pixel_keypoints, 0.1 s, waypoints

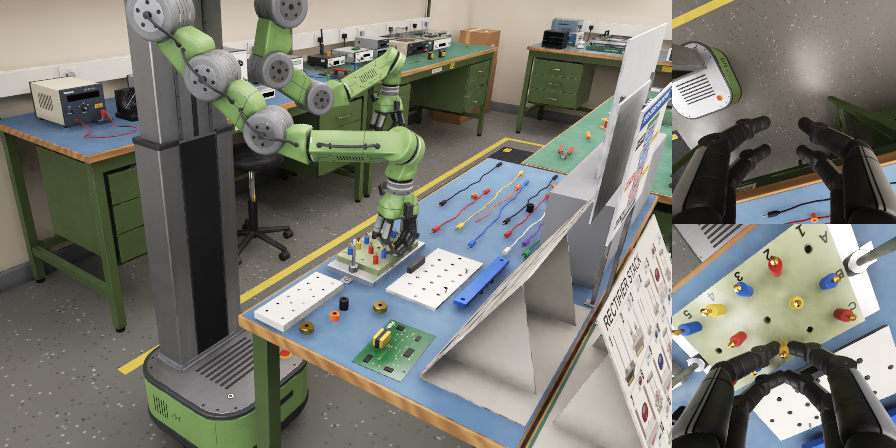R 141 59 1338, -2 90 43, 91 -16 37, 5, tips 19 -10 145, 18 11 145, -18 5 143, -18 -5 143. L 172 -293 1911, -3 90 43, 84 -21 51, 30, tips 18 23 146, 18 -23 147, -18 -23 147, -18 23 147. Base. Camera 1472, 3 -90 -43

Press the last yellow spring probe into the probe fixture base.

R560468501554538502560536500t500499500 L552318500556369501542372498t500500501i500500500m500500500r500500500 B500500500
